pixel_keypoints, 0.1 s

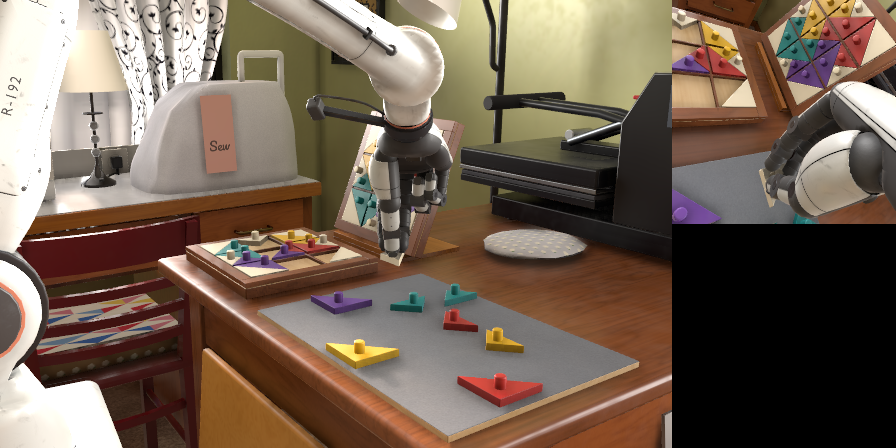R 84 25 1041, 0 97 26, 16 -25 95, 1, tips 22 56 176, 34 78 178, 9 78 178, -14 60 79, -31 60 72. Camera 371, 0 -97 -24

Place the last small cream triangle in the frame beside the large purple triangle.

R535399518533519521536516516t501509497i499496499m500497499r500500500l501500500
